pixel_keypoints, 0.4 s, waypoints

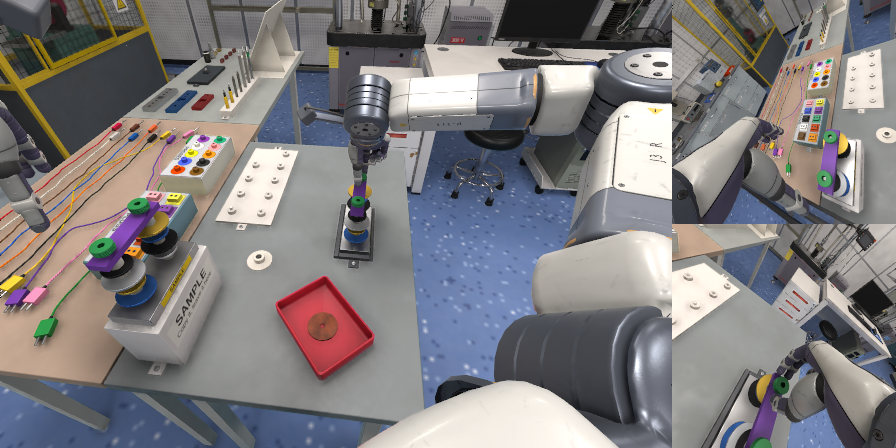R 51 -108 677, 0 72 69, 17 -68 71, 29, tips 15 25 124, 23 69 125, 6 69 125, -10 40 66, -21 40 59. L -327 -37 337, 0 71 70, 58 57 -58, 96, tips 15 12 123, 21 -106 124, 4 -106 125, -13 -107 122, -28 -104 102. Base. Head -36 45. Camera 538, 0 -71 -70

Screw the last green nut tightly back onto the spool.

R526349500531435502516416500t500500500i500500500m500499500r500500500l500500499 L120275500 B500500500 E502500
